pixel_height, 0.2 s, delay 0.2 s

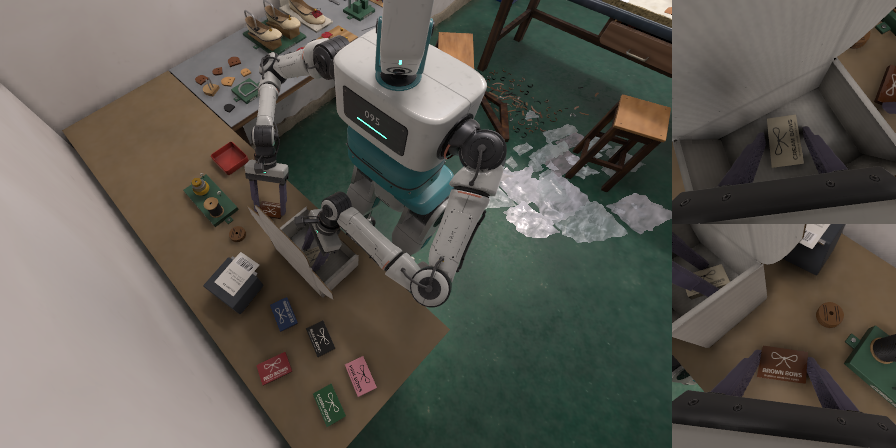R -278 974 582, -9 89 -44, -98 0 20, 83. L -131 971 400, -36 92 -16, -40 0 92, 69. Base. Camera 990, -5 88 47, 100 5 0

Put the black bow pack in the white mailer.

R268204055500501500497 L311250063501501500500 B500500500
